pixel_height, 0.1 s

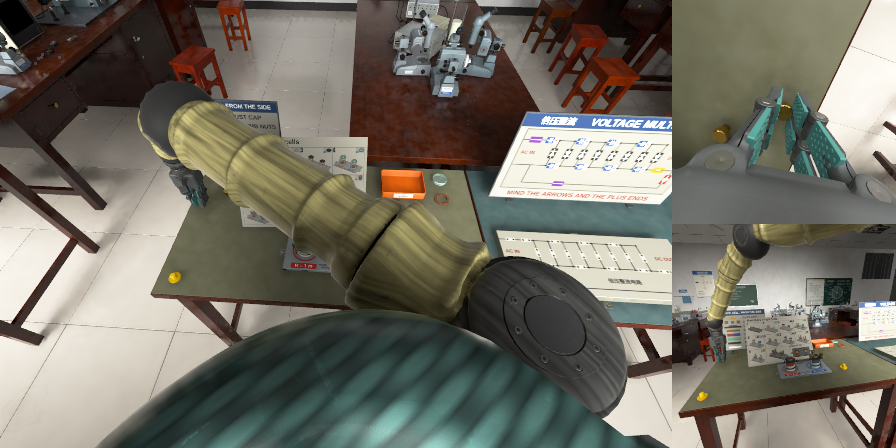R -484 810 702, 0 100 0, -100 0 6, 16. Base. Head -38 54. Camera 833, 0 81 59, 100 0 0

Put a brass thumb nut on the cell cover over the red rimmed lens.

R202198045500500500484 B500500500
